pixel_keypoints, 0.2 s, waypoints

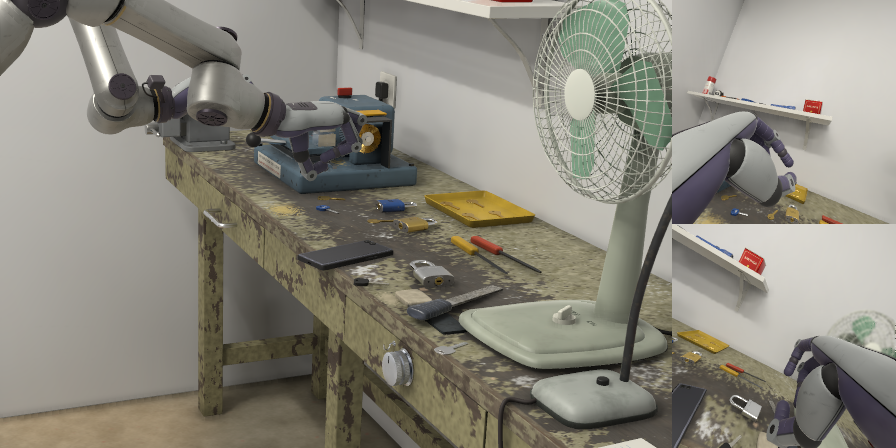R 8 -91 1734, 40 74 54, 84 -53 11, 14, tips 17 26 114, 25 77 114, 5 36 98, -11 31 88. L -139 -206 1950, 92 39 6, -28 75 -60, 0, tips 17 -38 134, 23 -60 135, 5 -36 96, -11 -30 86. Camera 608, 3 -96 -28

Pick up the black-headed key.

R485333513505437510524417513t500500500i500501501m500501500r500500500 L365284499427331496432314496t499507502i501489503m500500502r500500502
